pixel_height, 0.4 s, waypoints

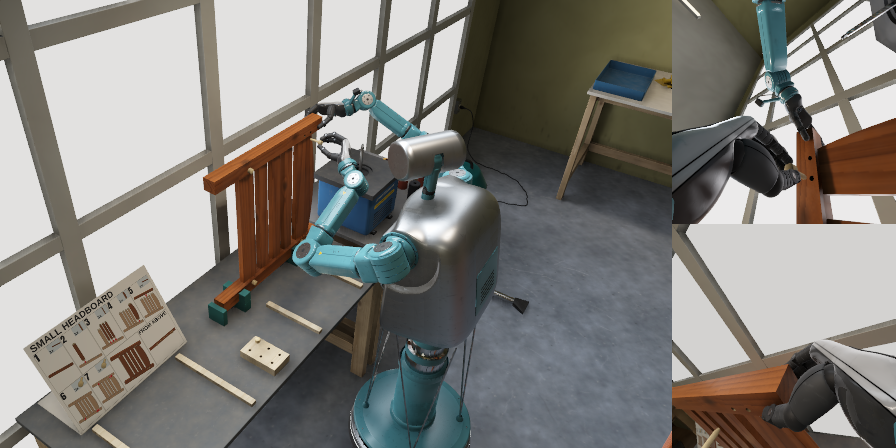R -27 932 1881, -50 34 -80, -85 0 53, 38, tips 16 18 124, 21 71 126, 4 72 125. L 10 940 1751, -84 1 54, -46 50 -73, 9, tips 17 -33 124, 17 -59 125, 4 -56 124. Base. Camera 1474, 3 59 81, 100 -6 0

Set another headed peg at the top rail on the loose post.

R312123541500500500485t503538487i499475491m500484494 L321141537500501501491t500482494i503515494m501503499 B500500500
